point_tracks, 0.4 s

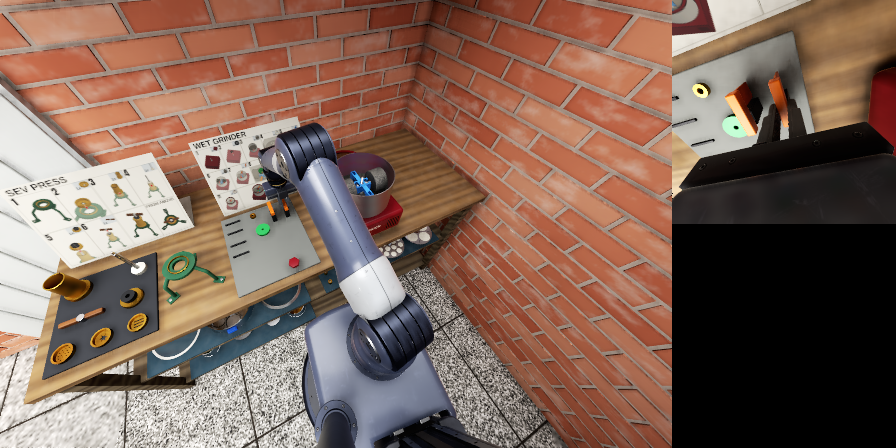R -205 -79 895, 0 58 81, 90 -35 25, 13. Base. Camera 757, 0 -58 -81
0: (277.4, 181.2, 0.798)
1: (279.6, 204.6, 0.891)
2: (287.5, 201.8, 0.899)
base: (0.000, 0.000, 0.000)

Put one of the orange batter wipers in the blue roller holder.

0: (277.2, 179.3, 0.792)
1: (281.1, 202.5, 0.887)
2: (285.9, 200.9, 0.892)
